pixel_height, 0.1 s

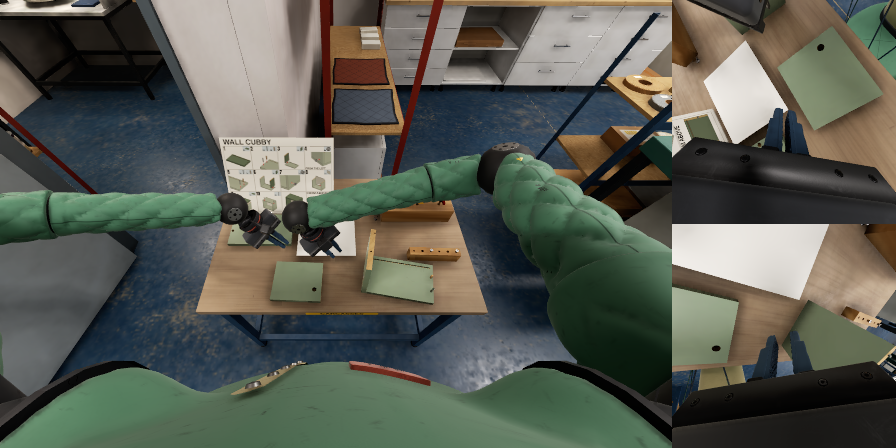R -3 737 408, 46 89 0, 75 -39 53, 19. L -172 731 437, 55 84 -2, -65 41 -65, 6. Base. Head 0 54. Camera 858, 0 82 57, 100 0 0

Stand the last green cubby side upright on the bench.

R323262106507515492494 L289247094523532490494 B500500500
